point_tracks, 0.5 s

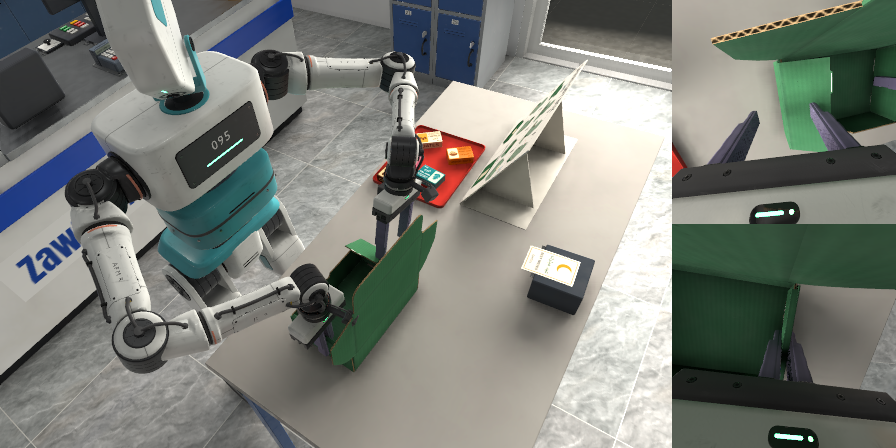R -22 282 1096, 11 65 75, -61 64 -46, 9. L 135 47 1159, -1 77 64, -62 50 -60, 85. Base. Camera 1818, -12 -65 -75
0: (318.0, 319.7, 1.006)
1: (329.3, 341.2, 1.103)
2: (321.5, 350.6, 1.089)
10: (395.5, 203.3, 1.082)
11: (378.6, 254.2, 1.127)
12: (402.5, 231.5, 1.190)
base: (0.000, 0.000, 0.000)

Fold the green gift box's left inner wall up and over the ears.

0: (318.0, 319.7, 1.006)
1: (328.2, 342.3, 1.101)
2: (322.4, 349.4, 1.091)
10: (387.8, 227.6, 1.096)
11: (376.5, 273.1, 1.154)
12: (394.5, 253.9, 1.200)
